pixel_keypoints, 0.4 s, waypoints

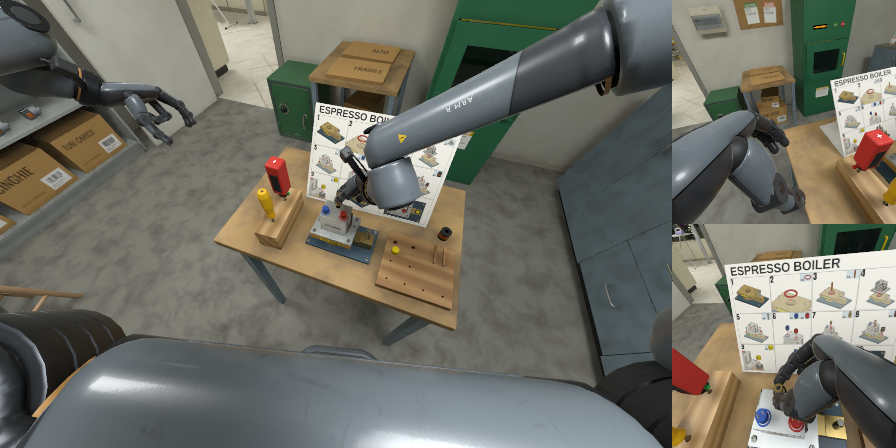R 13 -73 571, -63 32 71, 47 -57 67, 0, tips 16 35 123, 24 57 125, 6 45 63, -14 43 56. L -383 -229 542, 48 60 64, -30 79 -53, 61, tips 17 -8 124, 27 -85 125, 6 -86 124, -13 -40 67. Base. Head 5 56. Camera 1435, 0 -56 -83

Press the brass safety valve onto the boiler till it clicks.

R539424511503460513505456504t505515495i499484493m500500500r500500500 L289282500329373496354343503t500500500i500500500r500499499 B500500500
